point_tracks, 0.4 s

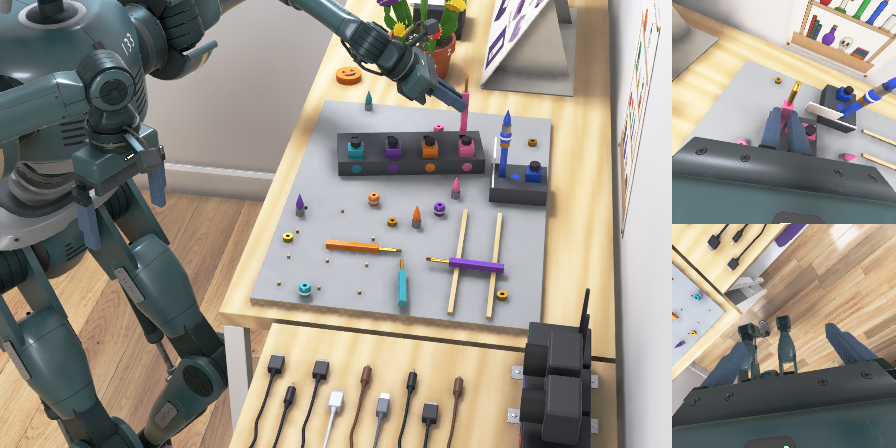R -281 -8 1497, 1 81 59, -60 48 -64, 110. L 228 -225 2072, 80 47 36, 2 59 -81, 11. Base. Camera 1967, -1 -81 -59
0: (113.8, 140.7, 1.426)
1: (159.2, 194.6, 1.538)
2: (88.7, 240.6, 1.455)
10: (407.6, 67.4, 2.028)
11: (459.1, 105.4, 2.059)
12: (457.3, 97.0, 2.084)
base: (0.000, 0.000, 0.000)

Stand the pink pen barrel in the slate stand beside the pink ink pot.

0: (113.7, 140.7, 1.426)
1: (159.2, 194.6, 1.538)
2: (88.7, 240.6, 1.455)
10: (406.8, 70.7, 2.032)
11: (457.9, 107.0, 2.068)
12: (456.8, 101.6, 2.084)
